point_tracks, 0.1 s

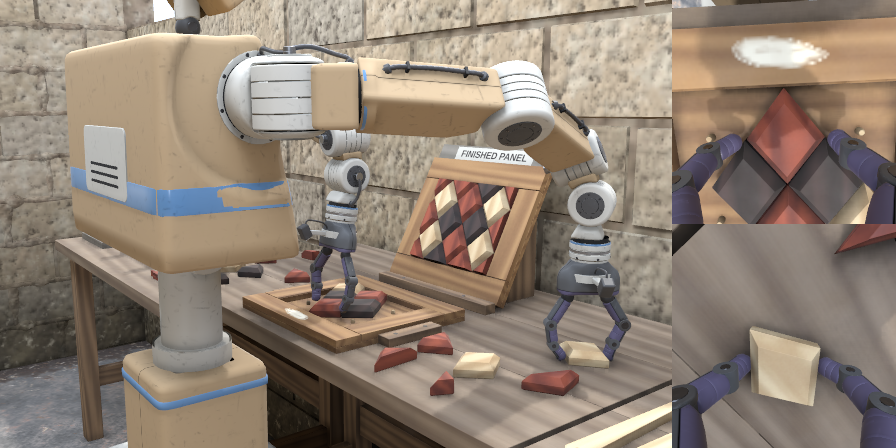R 389 199 1102, 1 98 18, -100 0 5, 55, tips 0 -36 146, 0 36 146. L -11 141 1328, -13 99 7, -57 -14 81, 75, tips 0 46 146, 0 -45 147. Base. Camera 487, -1 -98 -17
0: (587.4, 275.9, 1.081)
1: (607.9, 350.6, 1.100)
2: (559.0, 350.3, 1.104)
3: (0.000, -0.036, 0.146)
4: (0.000, 0.036, 0.146)
10: (337.6, 235.1, 1.319)
11: (315.5, 292.6, 1.366)
12: (343.6, 303.8, 1.289)
13: (0.000, 0.046, 0.146)
14: (0.000, -0.045, 0.147)
base: (0.000, 0.000, 0.000)

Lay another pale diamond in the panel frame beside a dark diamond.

0: (587.5, 274.9, 1.081)
1: (603.2, 349.6, 1.100)
2: (563.9, 349.3, 1.103)
3: (0.000, -0.034, 0.146)
4: (0.000, 0.034, 0.146)
10: (337.5, 231.4, 1.318)
11: (314.3, 288.6, 1.368)
12: (344.7, 300.5, 1.285)
13: (0.000, 0.050, 0.146)
14: (0.000, -0.049, 0.147)
